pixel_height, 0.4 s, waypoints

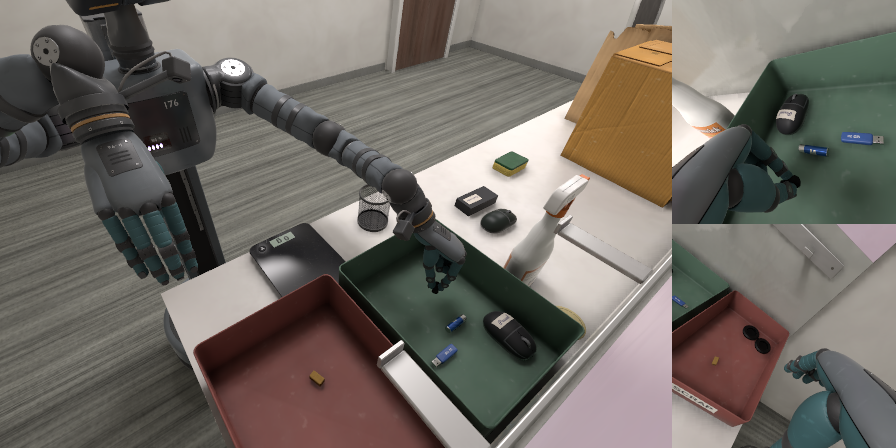R -211 324 318, 0 100 0, 59 0 -81, 96, tips 15 -12 123, 21 106 124, 4 106 125, -13 107 122, -28 104 102. L 208 568 431, -4 98 -17, -97 0 24, 0, tips 14 -40 125, 16 -57 127, 6 -44 67, -10 -41 59, -21 -41 53. Camera 634, 1 68 73, 100 -1 0

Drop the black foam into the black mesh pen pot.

R170236309 L425243125504514498500t501491497i501509497m500500500r499500500l501501500
